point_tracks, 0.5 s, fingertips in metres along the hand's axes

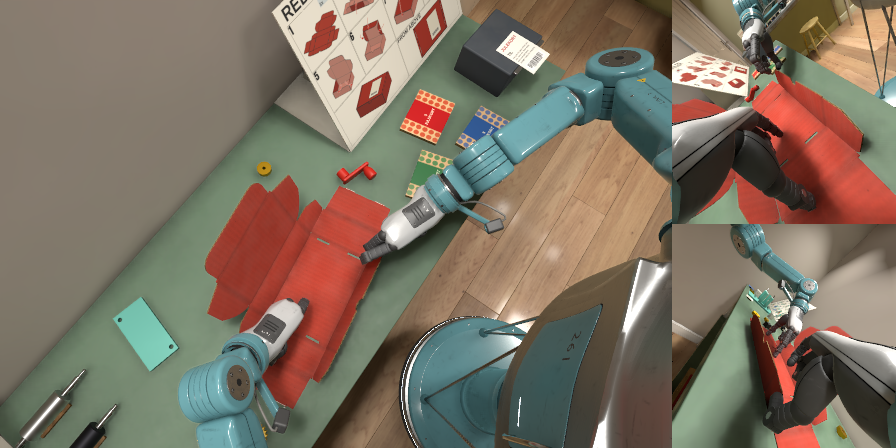R 74 50 748, -38 46 80, -76 34 -56, 30, tips 16 16 107, 16 78 107, 6 44 74. L -80 178 739, 0 31 95, -48 83 -27, 66, tips 15 9 123, 15 -100 125, 6 -44 74. Base. Camera 770, 0 -32 -95
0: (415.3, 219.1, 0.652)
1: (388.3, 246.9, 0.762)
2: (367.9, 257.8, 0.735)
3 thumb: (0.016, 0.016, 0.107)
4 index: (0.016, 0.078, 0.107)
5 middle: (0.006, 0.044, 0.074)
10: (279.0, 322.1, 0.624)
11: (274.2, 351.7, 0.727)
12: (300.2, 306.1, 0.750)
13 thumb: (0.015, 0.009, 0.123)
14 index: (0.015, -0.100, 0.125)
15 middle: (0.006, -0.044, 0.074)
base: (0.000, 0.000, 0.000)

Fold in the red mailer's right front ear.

0: (399.5, 208.5, 0.671)
1: (374.0, 242.8, 0.776)
2: (356.8, 255.5, 0.744)
5 middle: (0.006, 0.043, 0.074)
10: (279.4, 324.4, 0.637)
11: (276.7, 350.8, 0.740)
12: (297.7, 313.3, 0.761)
13 thumb: (0.018, 0.007, 0.123)
14 index: (0.016, -0.090, 0.127)
